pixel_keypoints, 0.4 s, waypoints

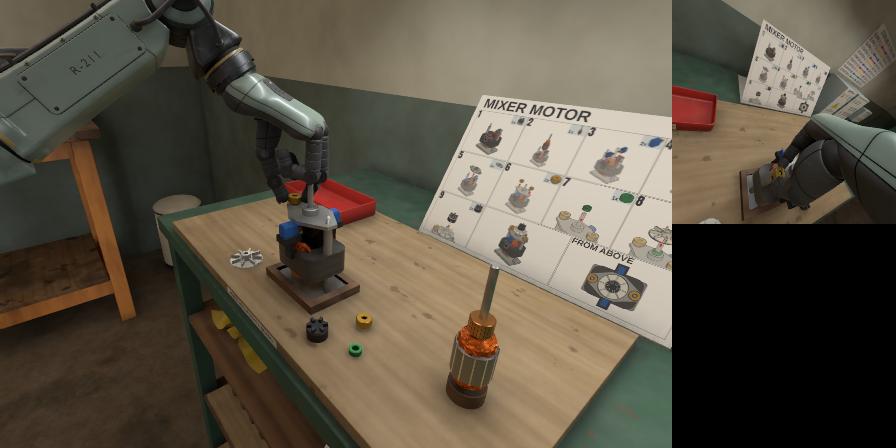R -60 -47 541, -1 90 43, 100 3 -2, 6, tips 19 38 149, 21 74 151, 8 53 89, -13 48 79. Camera 350, 2 -90 -43

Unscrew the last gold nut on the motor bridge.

R456323500452452492465448510t502514495i503483494m500500493r500500494
